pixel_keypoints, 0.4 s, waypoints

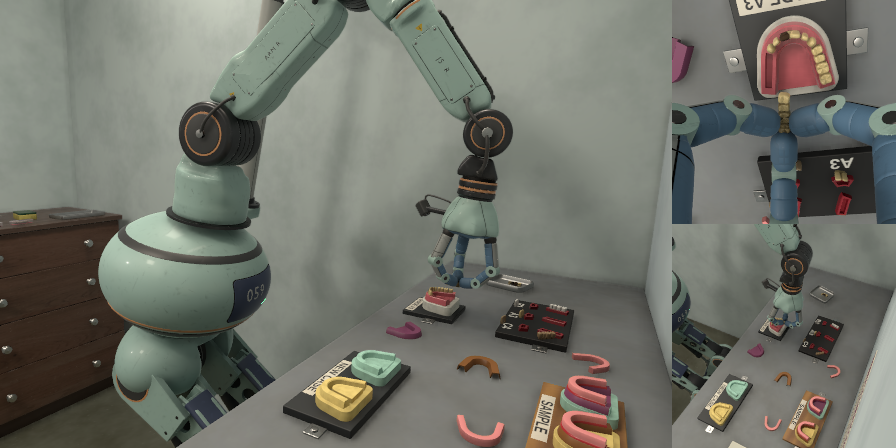R 205 103 758, -14 97 19, 93 6 36, 7, tips 0 -12 133, 10 7 133, -9 5 133. Base. Camera 1008, 2 -99 -16

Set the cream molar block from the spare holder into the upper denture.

R620494503601596507610597503t500503498i497495496m501499499 B500500500
